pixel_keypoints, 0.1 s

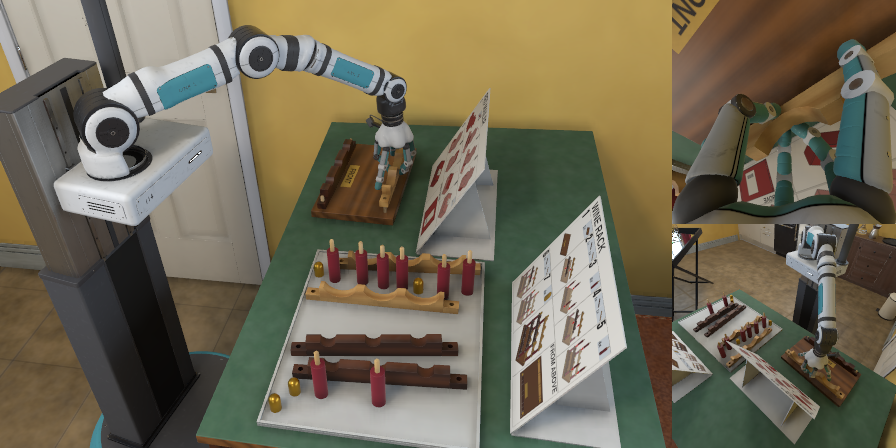R 174 -157 1828, 13 80 58, 95 6 -29, 19, tips 0 -19 145, 89 -29 145, 9 14 144, -9 14 145, -100 -32 140. Base. Camera 1043, -7 -80 -60

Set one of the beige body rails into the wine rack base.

R556362501556417499563418502t500532475i501500500m502475487r497474487l500499499
